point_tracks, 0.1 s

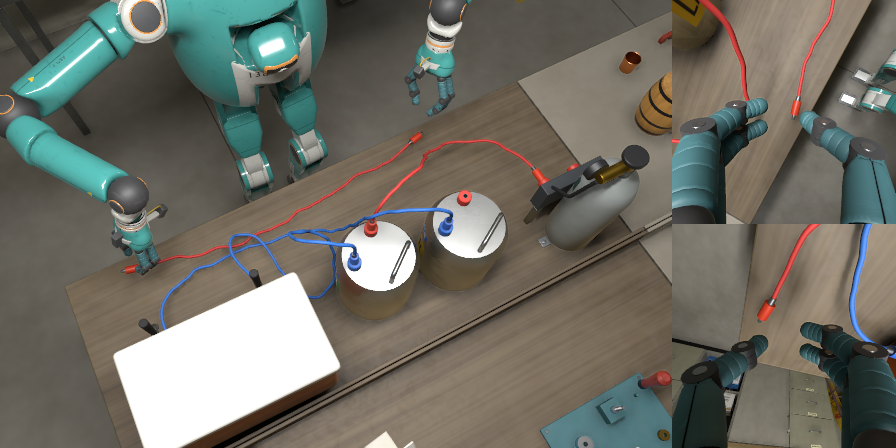R -435 73 1296, -22 54 81, 75 62 -21, 30, tips 0 -24 146, 12 23 146, -12 23 146. L 204 -277 1370, -9 68 73, -77 -51 39, 30, tips 0 24 146, 12 -23 146, -12 -24 146. Base. Camera 2164, 0 -39 -92
0: (131.3, 227.2, 1.198)
1: (126.8, 249.5, 1.301)
2: (142.5, 264.1, 1.290)
3: (0.000, -0.024, 0.146)
4: (0.012, 0.023, 0.146)
5: (-0.012, 0.023, 0.146)
10: (435.1, 56.3, 1.283)
11: (415.2, 97.7, 1.380)
12: (433.1, 107.2, 1.361)
13: (0.000, 0.024, 0.146)
14: (0.012, -0.023, 0.146)
15: (-0.012, -0.024, 0.146)
base: (0.000, 0.000, 0.000)

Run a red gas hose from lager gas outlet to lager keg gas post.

0: (126.8, 226.0, 1.209)
1: (125.7, 245.4, 1.316)
2: (138.3, 262.0, 1.302)
3: (0.000, -0.024, 0.145)
10: (423.3, 65.3, 1.307)
11: (407.3, 101.3, 1.413)
12: (424.1, 111.7, 1.393)
14: (0.012, -0.024, 0.147)
15: (-0.012, -0.023, 0.146)
